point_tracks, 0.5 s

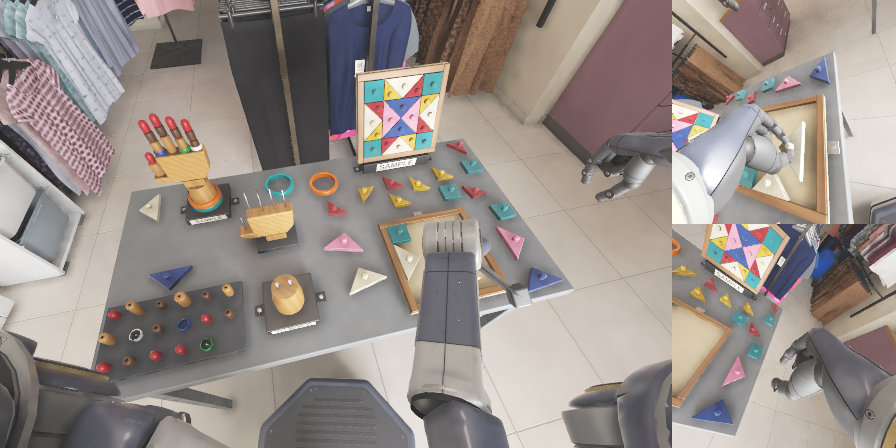R 473 -69 530, 0 57 82, -14 -81 57, 14, tips 15 26 125, 16 67 126, 6 44 74, -10 40 66, -21 40 59. L 248 93 594, 0 58 82, -74 55 -39, 3, tips 15 -34 124, 16 -58 125, 6 -45 63, -10 -43 56, -22 -42 50. Base. Head 2 55. Camera 618, 0 -57 -82
0: (654.2, 129.8, 0.432)
1: (601.0, 191.9, 0.520)
2: (589.0, 178.0, 0.540)
3: (0.015, 0.026, 0.125)
4: (0.016, 0.067, 0.126)
5: (0.006, 0.044, 0.074)
6: (-0.010, 0.040, 0.066)
7: (-0.021, 0.040, 0.059)
10: (480.7, 237.3, 0.496)
11: (453.4, 272.2, 0.590)
12: (459.8, 265.4, 0.599)
13: (0.015, -0.034, 0.124)
14: (0.016, -0.058, 0.125)
15: (0.006, -0.045, 0.063)
16: (-0.010, -0.043, 0.056)
17: (-0.022, -0.042, 0.050)
base: (0.000, 0.000, 0.000)
head: (0.033, 0.957)

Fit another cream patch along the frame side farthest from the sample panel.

0: (653.7, 130.2, 0.432)
1: (600.7, 192.2, 0.521)
2: (588.6, 178.3, 0.540)
4: (0.015, 0.066, 0.126)
10: (483.5, 245.7, 0.516)
11: (457.3, 277.7, 0.611)
12: (462.8, 271.9, 0.618)
13: (0.016, -0.043, 0.121)
14: (0.017, -0.050, 0.122)
16: (-0.010, -0.044, 0.056)
17: (-0.021, -0.042, 0.051)
